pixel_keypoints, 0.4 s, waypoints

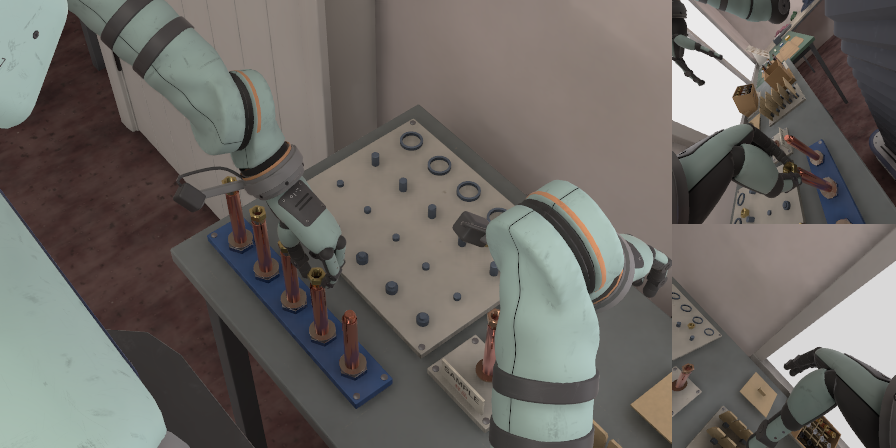R 221 72 868, 4 63 77, 80 -49 36, 81, tips 13 -10 103, 18 89 104, 3 90 105. L -21 53 1089, 4 63 78, -81 -43 39, 4, tips 13 -28 105, 13 -52 105, 5 -37 55. Base. Camera 998, -4 -63 -78

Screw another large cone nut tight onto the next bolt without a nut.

R788494499720676500805583499t500500500 L474462500477561501484582499t501489496i502511496m500500498 B500500500
